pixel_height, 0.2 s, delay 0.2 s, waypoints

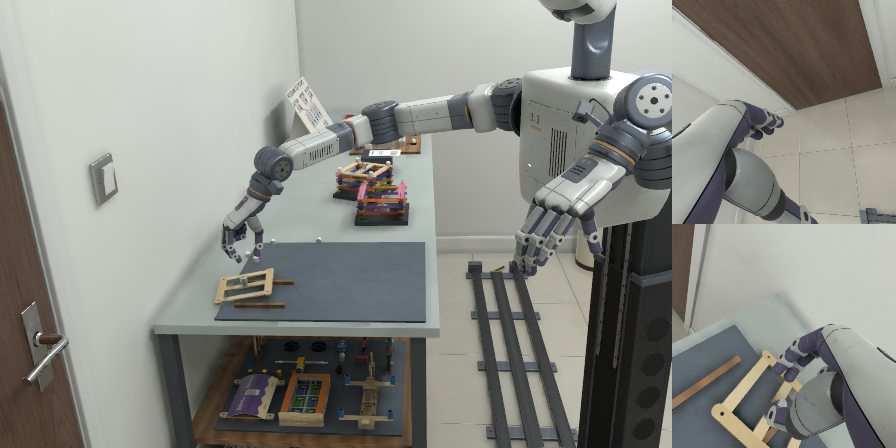R -247 644 1472, 10 100 -1, -96 9 -28, 30, tips 15 24 125, 23 69 126, 7 70 126, -10 40 66, -21 39 59. L 282 393 846, 0 100 0, 95 0 30, 96, tips 15 12 123, 21 -106 124, 4 -106 125, -13 -107 122, -28 -104 102. Base. Camera 761, -2 37 93, 100 6 0

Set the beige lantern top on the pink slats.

R241264069499499498501t500500500i500500500m500499500r500500499l500500499 L558253367 B500500500
